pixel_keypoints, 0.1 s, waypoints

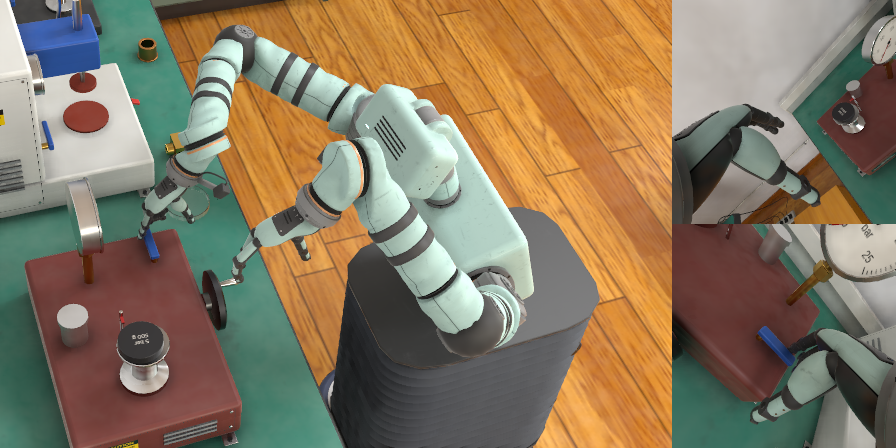R -306 5 2028, 2 61 79, -92 32 -23, 56, tips 13 -5 105, 12 90 104, 6 37 62. L -89 54 1556, -10 65 75, 93 -22 31, 81, tips 13 10 103, 18 -89 104, 3 -89 105. Camera 1685, 10 -65 -75

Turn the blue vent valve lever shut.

R323441500348495499316511501t500501500i501488503m500500500 L442473500470546500402569500
